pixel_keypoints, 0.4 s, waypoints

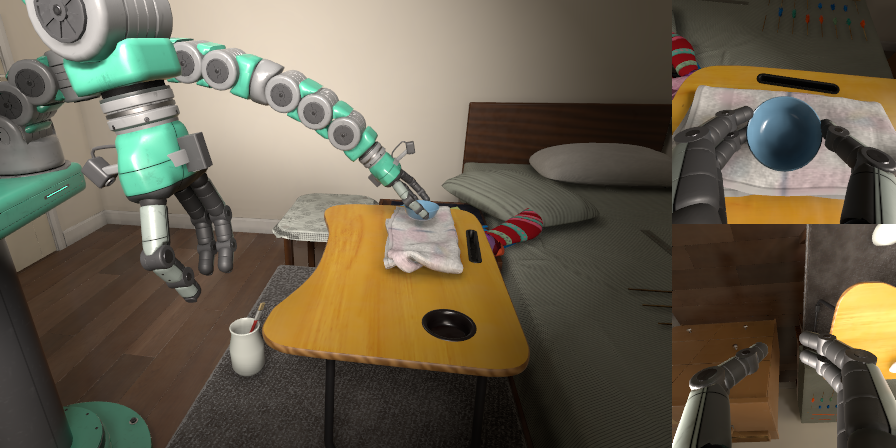R -134 48 423, 22 91 34, 18 -38 91, 34, tips 0 -26 145, 12 25 146, -12 25 147. L 195 -42 958, 71 68 18, -13 38 -92, 69, tips 0 46 145, 12 -41 147, -12 -39 147. Camera 661, -1 -92 -38

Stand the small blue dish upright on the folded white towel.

R323397501352592496379549506t500500500i500501500m500500500 L550428505586492514585474499t500495500i500505500m500504499
